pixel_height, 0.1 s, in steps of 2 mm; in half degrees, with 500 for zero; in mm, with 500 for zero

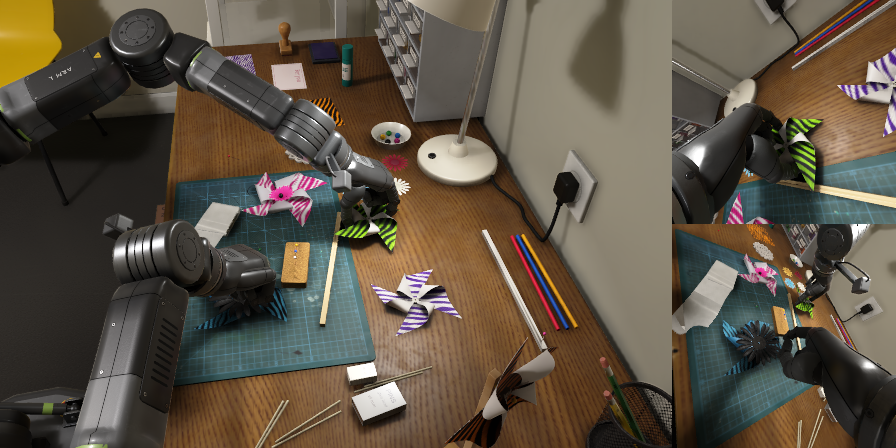R -135 633 522, 0 100 0, 58 0 81, 0, tips 33 78 94, 29 110 121, 5 40 64, -10 37 59, -22 38 55. L 55 679 753, 0 100 0, -93 0 -36, 36, tips 16 -11 124, 15 -82 125, 6 -43 72, -10 -41 65, -21 -39 58. Camera 1454, 0 68 74, 100 0 0

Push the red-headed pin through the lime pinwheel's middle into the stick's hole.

R237306411500500500500t500500500i500499501m501501500r500500500l500500500 L363209397500503500499t500499500i500500500m500500501r500500500l500500499
